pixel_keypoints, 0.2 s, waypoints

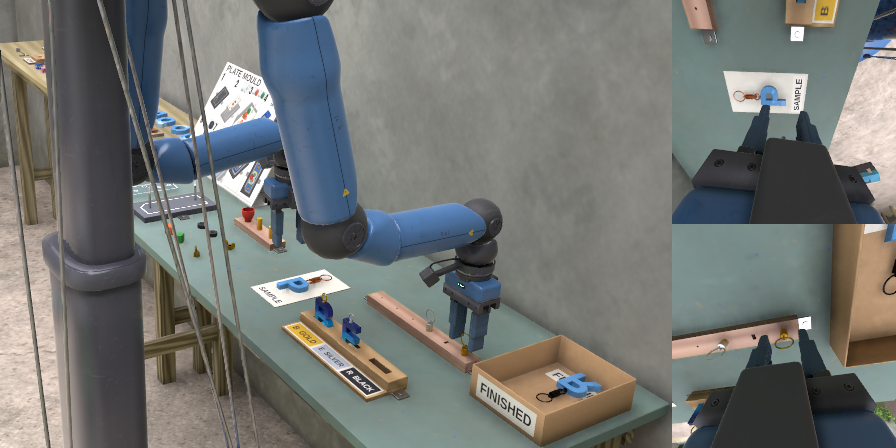R 230 200 1639, -5 92 38, 55 34 -76, 40. L -92 27 1828, -5 92 39, -91 12 -40, 40. Base. Camera 860, 5 -92 -38

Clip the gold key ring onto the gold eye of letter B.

R635575500624662491633670509 L454433500438522500468516500 B500500500
